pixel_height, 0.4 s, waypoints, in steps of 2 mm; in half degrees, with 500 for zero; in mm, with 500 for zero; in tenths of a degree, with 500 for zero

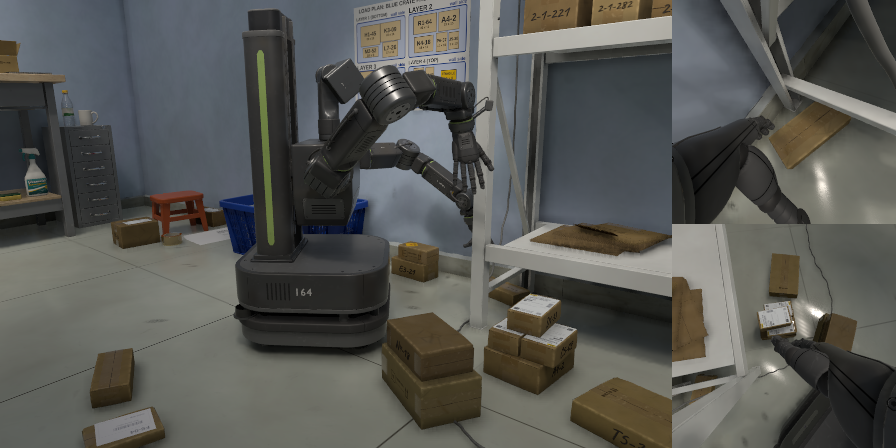R 357 164 1338, 20 68 71, 5 71 -70, 31, tips 58 74 73, 28 113 88, 5 121 93, -18 114 89, -39 96 78. L 497 521 1718, -29 90 -34, -84 -41 -37, 81, tips 13 31 89, 18 -110 90, 4 -111 91, -11 -111 88, -26 -105 71. Base. Camera 673, -1 22 97, 100 3 0

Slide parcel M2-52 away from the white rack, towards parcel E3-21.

R470167255500500500499t500500500i500500500m500500500r500500500l500500500 L479256071502500498500t500500500i500500500m500500500r500500500l499499499 B500500500
